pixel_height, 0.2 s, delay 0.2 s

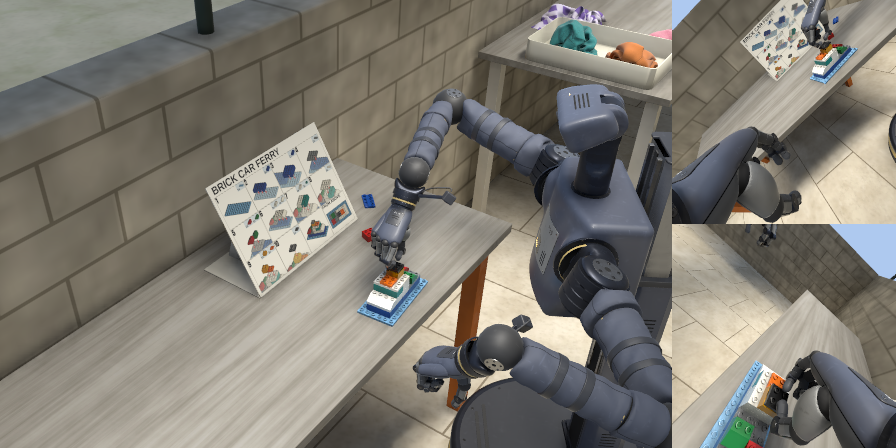R 139 1073 1371, -1 100 -2, -53 -2 -85, 4, tips 17 32 107, 18 60 108, 7 44 74, -10 41 66, -21 39 59. L 195 1013 915, 0 100 -1, 71 0 -71, 44, tips 15 -17 124, 23 -76 125, 7 -76 125, -10 -40 66, -21 -39 60. Base. Camera 1177, 0 57 82, 100 0 0

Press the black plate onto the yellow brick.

R393267091500500500499t500499498i501494498m500500499r500500499l500500499 L442391164500500500501t500500500i500500500m500500500r500500499l500500500
